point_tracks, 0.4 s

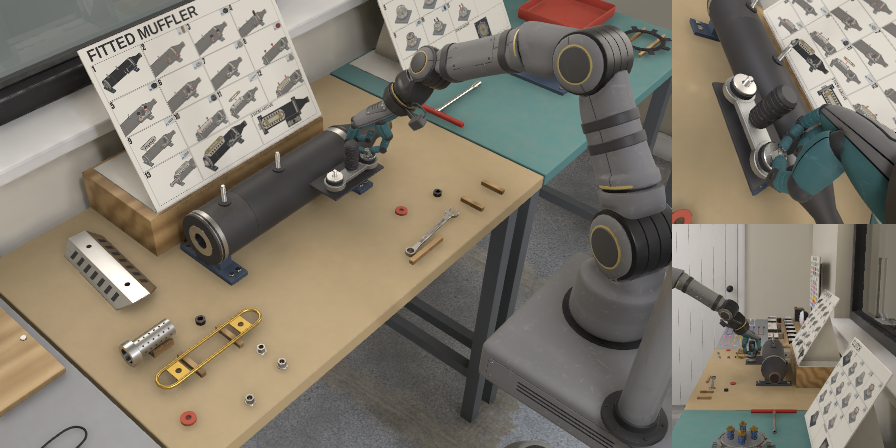R 59 -132 1513, 0 76 65, -97 -15 17, 2, tips 14 28 90, 16 49 92, 6 37 58. Base. Camera 1828, 0 -75 -66
0: (368.3, 97.1, 1.434)
1: (372.1, 153.0, 1.511)
2: (360.7, 151.4, 1.515)
3: (0.014, 0.028, 0.090)
4: (0.016, 0.049, 0.092)
5: (0.006, 0.037, 0.058)
base: (0.000, 0.000, 0.000)

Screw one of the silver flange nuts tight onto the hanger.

0: (368.8, 97.4, 1.434)
1: (371.7, 154.1, 1.509)
2: (362.4, 150.8, 1.516)
3: (0.017, 0.038, 0.086)
4: (0.017, 0.037, 0.086)
